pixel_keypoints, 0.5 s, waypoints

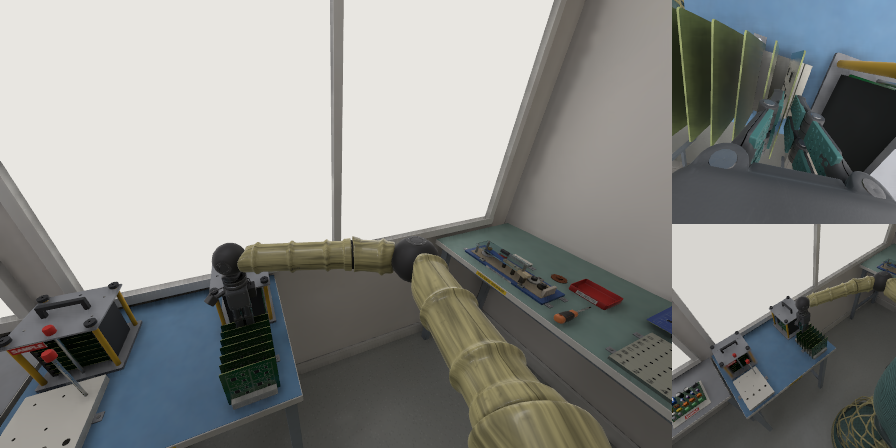R -282 297 774, 0 88 47, -35 -44 83, 13. Base. Camera 1616, 0 -88 -48

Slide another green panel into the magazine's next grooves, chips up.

R401597498409645507408637493 B500500500
